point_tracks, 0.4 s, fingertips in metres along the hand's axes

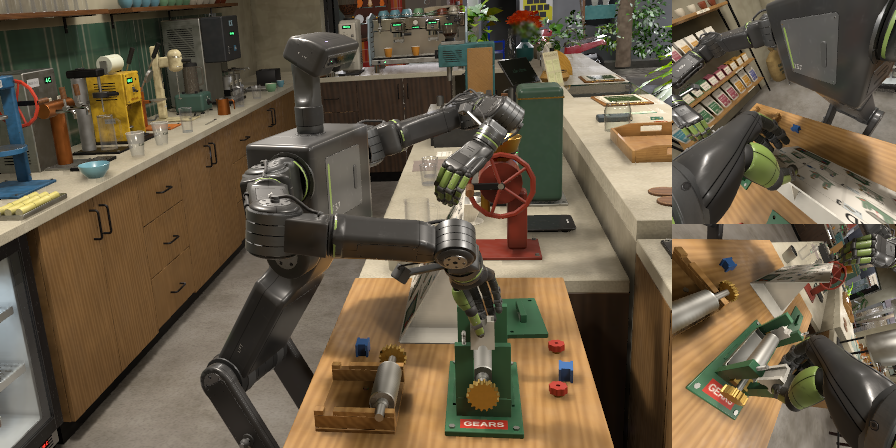R 256 182 1338, 36 90 24, 9 -29 95, 22, tips 16 30 124, 21 67 125, 4 66 125, -12 65 122, -27 64 109. L 262 -66 1722, -17 86 49, 76 -20 62, 33, tips 15 -22 124, 21 -70 125, 4 -71 125, -13 -71 122, -27 -73 109. Base. Camera 767, -7 -96 -28
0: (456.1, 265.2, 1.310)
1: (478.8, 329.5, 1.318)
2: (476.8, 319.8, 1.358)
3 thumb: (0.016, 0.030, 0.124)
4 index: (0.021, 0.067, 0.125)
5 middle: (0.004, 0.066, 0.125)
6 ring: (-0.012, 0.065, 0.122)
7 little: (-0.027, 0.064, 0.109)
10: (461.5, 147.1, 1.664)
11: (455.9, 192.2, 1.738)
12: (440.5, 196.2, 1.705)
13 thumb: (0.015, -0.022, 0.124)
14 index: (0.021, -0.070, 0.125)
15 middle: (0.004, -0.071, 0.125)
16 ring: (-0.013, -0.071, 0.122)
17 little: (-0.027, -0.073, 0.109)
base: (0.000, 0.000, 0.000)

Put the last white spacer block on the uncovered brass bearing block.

0: (456.1, 268.1, 1.311)
1: (478.4, 330.5, 1.327)
2: (477.1, 324.3, 1.352)
3 thumb: (0.015, 0.056, 0.114)
4 index: (0.020, 0.048, 0.119)
5 middle: (0.005, 0.060, 0.123)
6 ring: (-0.012, 0.059, 0.120)
7 little: (-0.027, 0.065, 0.109)
10: (461.6, 147.1, 1.664)
11: (456.0, 192.2, 1.738)
12: (440.6, 196.2, 1.705)
13 thumb: (0.015, -0.023, 0.124)
17 little: (-0.027, -0.074, 0.109)
